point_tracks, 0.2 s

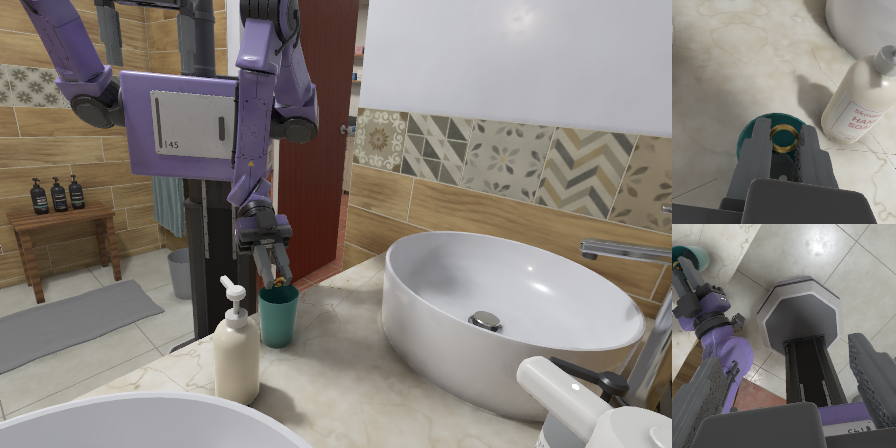R -277 -245 510, -8 94 34, -99 -6 -9, 94. L -101 92 585, 37 76 -53, -88 9 -47, 21. Camera 413, 8 -94 -34
0: (141.5, -36.2, 0.470)
1: (189.5, 63.1, 0.515)
2: (110.2, 55.6, 0.505)
10: (259.1, 223.5, 0.649)
11: (264.9, 278.6, 0.575)
12: (287.7, 274.7, 0.595)

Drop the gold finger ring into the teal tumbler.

0: (141.4, -36.3, 0.470)
1: (189.4, 63.0, 0.515)
2: (110.2, 55.5, 0.505)
10: (259.2, 223.6, 0.649)
11: (253.3, 280.8, 0.566)
12: (298.4, 272.9, 0.604)
